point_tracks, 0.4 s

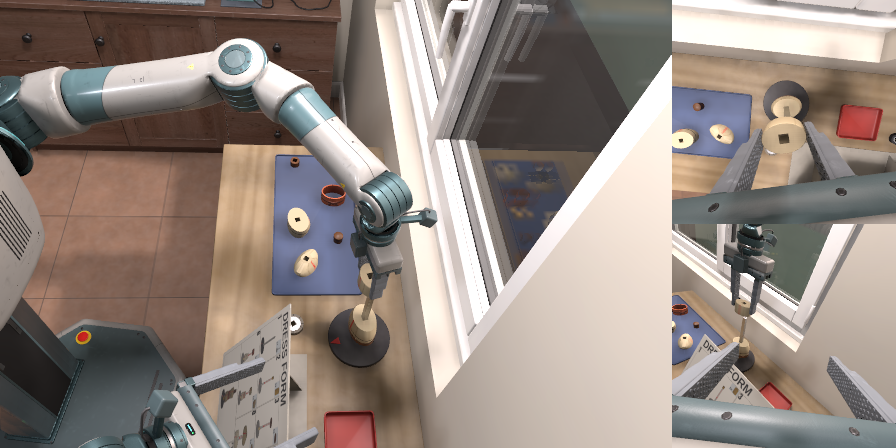R -81 260 776, 72 -12 68, 61 57 -55, 128. L 68 107 1041, -3 56 82, 29 79 -53, 59. Base. Camera 1189, 8 -57 -81
0: (207.6, 430.6, 0.694)
1: (253.5, 363.6, 0.817)
2: (309.1, 439.2, 0.735)
10: (374.9, 245.1, 0.942)
11: (375.8, 294.6, 1.020)
12: (362.7, 260.7, 1.062)
base: (0.000, 0.000, 0.000)

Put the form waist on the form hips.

0: (207.4, 430.7, 0.694)
1: (253.3, 363.6, 0.817)
2: (308.9, 439.3, 0.735)
10: (378.5, 253.9, 0.959)
11: (378.7, 299.5, 1.040)
12: (367.3, 270.2, 1.077)
